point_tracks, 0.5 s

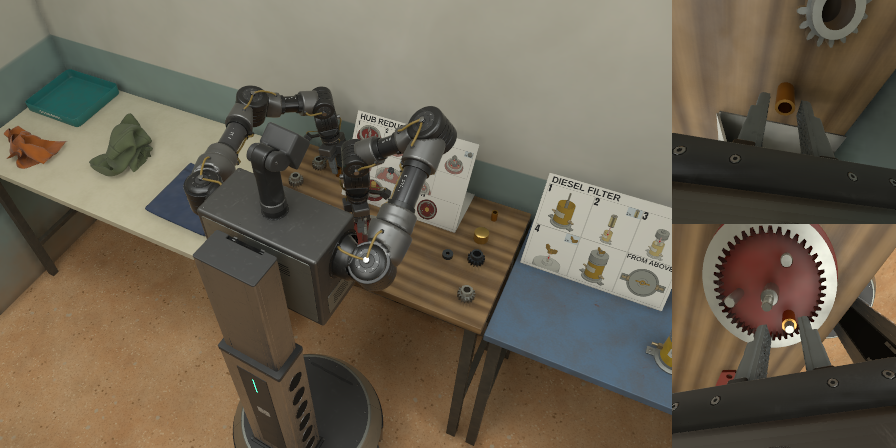R 72 0 1913, 7 66 75, 20 73 -66, 31. L 5 -204 2212, 18 70 69, 46 -68 57, 31. Base. Camera 1565, -6 -66 -75
0: (356.8, 196.3, 1.823)
1: (356.6, 217.1, 1.929)
2: (360.3, 229.1, 1.896)
10: (330.1, 139.4, 2.130)
11: (339.7, 161.6, 2.227)
12: (333.2, 170.5, 2.198)
base: (0.000, 0.000, 0.000)

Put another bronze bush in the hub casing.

0: (398.9, 187.3, 1.831)
1: (395.9, 207.5, 1.941)
2: (401.2, 221.6, 1.901)
10: (330.6, 140.8, 2.134)
11: (338.1, 165.5, 2.223)
12: (335.6, 169.0, 2.212)
